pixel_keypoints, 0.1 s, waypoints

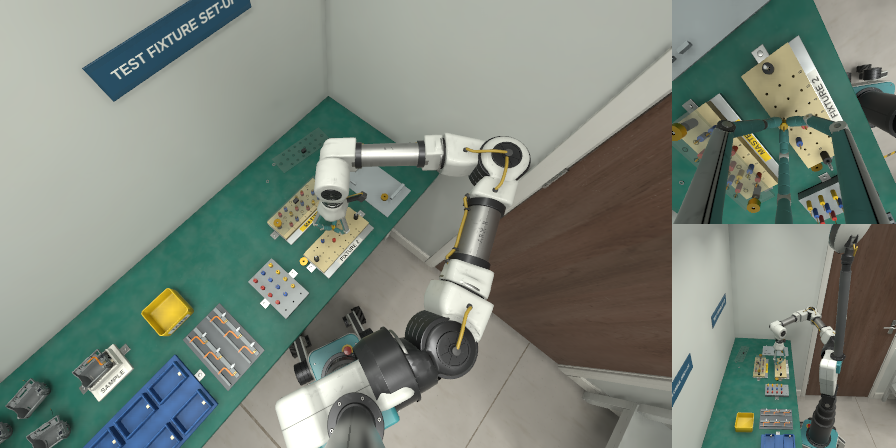R -8 10 944, 0 36 93, -25 90 -35, 7, tips 0 -10 199, 9 5 199, -9 5 199. Base. Camera 939, 0 -36 -93

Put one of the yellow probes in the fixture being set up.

R496481502497499500495507504t500504499i494496498m506496498 B500499500
